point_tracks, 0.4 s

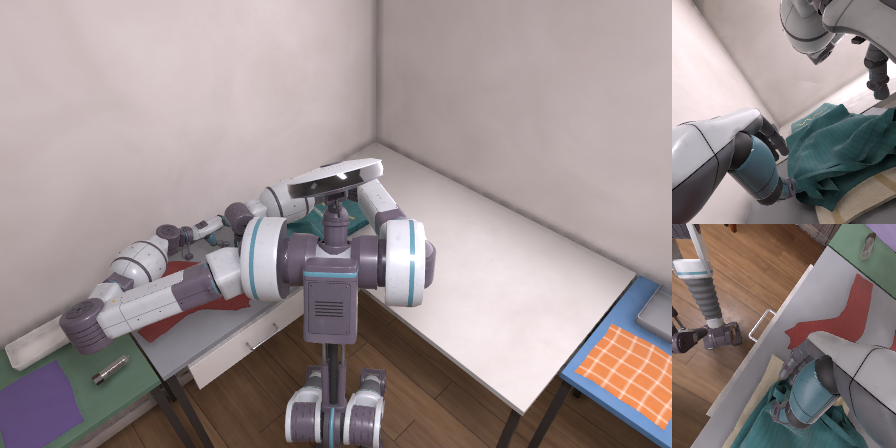R -256 156 1661, 48 31 82, -56 83 2, 41, tips 22 28 153, 30 89 154, 6 88 154. L -408 49 1775, 45 35 82, -58 81 -3, 41, tips 22 -28 153, 30 -89 155, 6 -89 155. Base. Camera 1292, -5 -75 -66
0: (242.9, 257.9, 1.562)
1: (269.0, 259.2, 1.660)
2: (259.7, 273.1, 1.661)
3: (0.022, 0.028, 0.153)
4: (0.030, 0.089, 0.154)
5: (0.006, 0.088, 0.154)
10: (208.7, 224.9, 1.676)
11: (224.9, 242.1, 1.774)
12: (234.2, 229.3, 1.775)
13: (0.022, -0.028, 0.153)
14: (0.030, -0.089, 0.155)
15: (0.006, -0.089, 0.155)
base: (0.000, 0.000, 0.000)

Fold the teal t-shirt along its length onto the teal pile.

0: (238.1, 253.7, 1.536)
1: (265.0, 255.3, 1.633)
2: (255.5, 269.3, 1.634)
3: (0.021, 0.028, 0.153)
4: (0.030, 0.089, 0.155)
5: (0.006, 0.089, 0.155)
10: (208.8, 211.9, 1.650)
11: (221.8, 233.2, 1.742)
12: (232.6, 221.1, 1.751)
13: (0.021, -0.028, 0.153)
14: (0.029, -0.089, 0.155)
